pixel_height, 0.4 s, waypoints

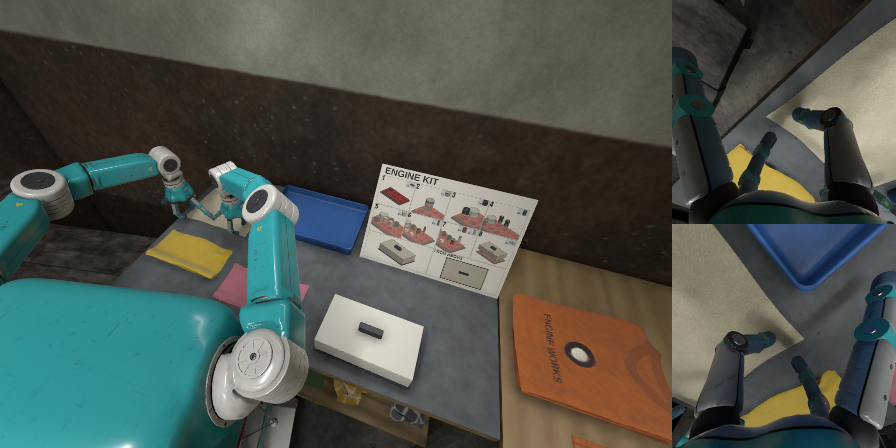R -300 756 694, 0 100 0, -29 0 -96, 29, tips 0 -21 123, 96 0 108, 0 21 123, -97 0 108. L -498 758 768, 0 100 1, 29 -1 96, 29, tips 0 21 123, 96 0 108, 0 -21 123, -92 0 112. Base. Camera 782, 2 72 69, 100 -3 0

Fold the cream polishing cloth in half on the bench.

R241228015500500500501t500500500i500500500m500500501r499500500 L188212013500500500501t500500500i501500500m500500500r496500496 B500500500
